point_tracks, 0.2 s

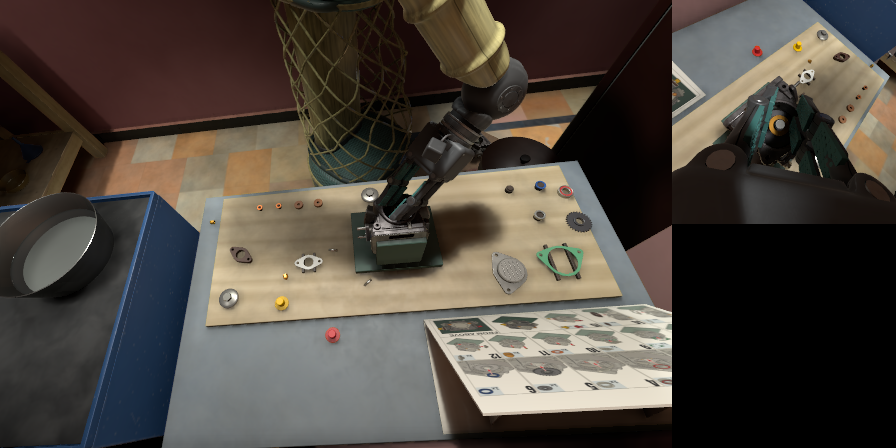R 111 -36 575, -52 70 49, -54 -71 45, 28. Camera 670, -10 -47 -87
0: (440.8, 149.5, 0.516)
1: (404.2, 212.3, 0.565)
2: (387.8, 194.4, 0.586)

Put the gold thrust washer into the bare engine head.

0: (442.4, 145.3, 0.507)
1: (407.8, 212.6, 0.552)
2: (385.9, 188.8, 0.580)
